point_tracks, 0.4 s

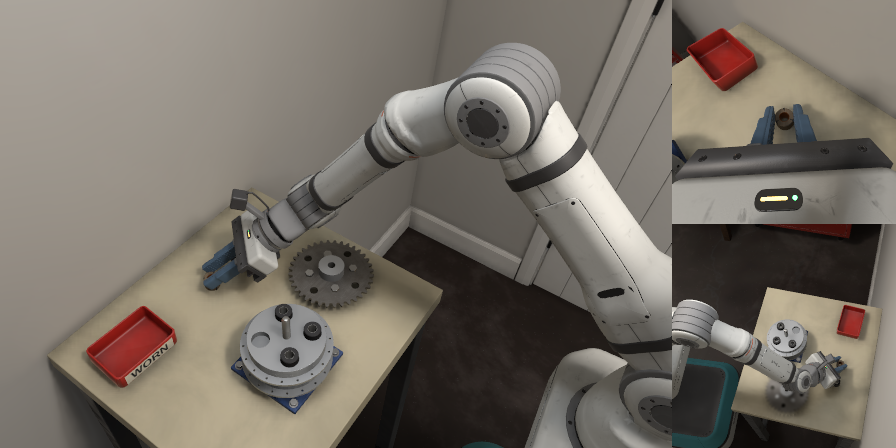R -209 84 965, -79 54 31, -22 -71 67, 24. Camera 792, 4 -69 -72
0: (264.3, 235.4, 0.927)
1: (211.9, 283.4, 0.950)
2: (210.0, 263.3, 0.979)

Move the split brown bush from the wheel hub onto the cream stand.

0: (264.1, 235.5, 0.928)
1: (212.2, 287.4, 0.944)
2: (209.6, 259.6, 0.985)
